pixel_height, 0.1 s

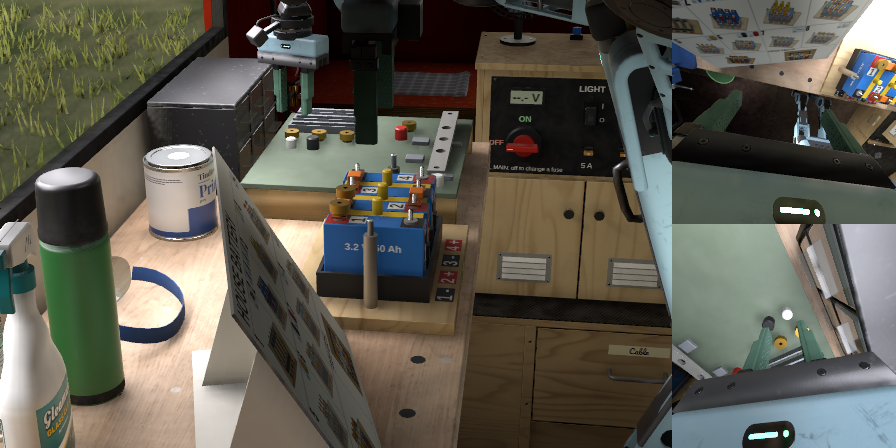R -79 536 1799, -1 100 -1, -89 0 46, 36. L 34 324 1060, 0 100 0, 17 0 99, 110. Base. Camera 669, -1 39 92, 100 2 0

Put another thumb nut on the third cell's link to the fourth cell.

R290104125500482501500 L374112345
